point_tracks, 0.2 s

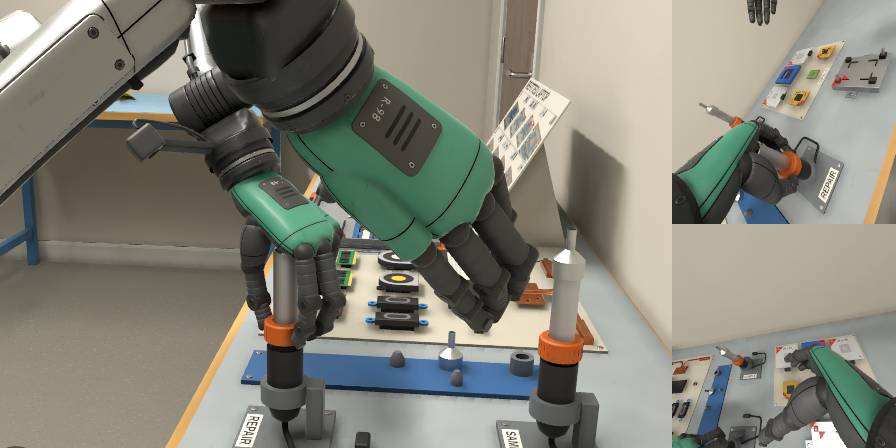R 49 2 493, 1 44 90, 88 42 -22, 96, tips 15 -12 123, 21 106 124, 4 106 125, -13 107 122, -28 104 102. L -46 91 753, -2 96 27, -80 -18 57, 31, tips 16 -24 124, 24 -70 126, 6 -69 125, -10 -40 59, -21 -39 53. Camera 402, 2 -96 -26
0: (435.6, 115.2, 0.386)
1: (331.7, 187.4, 0.506)
2: (504.9, 268.4, 0.481)
3: (0.015, -0.012, 0.123)
4: (0.021, 0.106, 0.124)
5: (0.004, 0.106, 0.125)
6: (-0.013, 0.107, 0.122)
7: (-0.028, 0.104, 0.102)
10: (285.6, 195.8, 0.721)
11: (264.4, 315.5, 0.768)
12: (306.5, 329.0, 0.739)
13: (0.016, -0.024, 0.124)
14: (0.024, -0.070, 0.126)
15: (0.006, -0.069, 0.125)
16: (-0.010, -0.040, 0.059)
17: (-0.021, -0.039, 0.053)

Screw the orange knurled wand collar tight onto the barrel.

0: (433.7, 114.6, 0.387)
1: (330.4, 187.1, 0.507)
2: (503.4, 267.8, 0.481)
10: (286.4, 196.9, 0.723)
11: (275.2, 316.5, 0.769)
12: (294.6, 329.6, 0.741)
13: (0.015, -0.036, 0.121)
14: (0.023, -0.058, 0.123)
15: (0.006, -0.061, 0.122)
16: (-0.010, -0.041, 0.057)
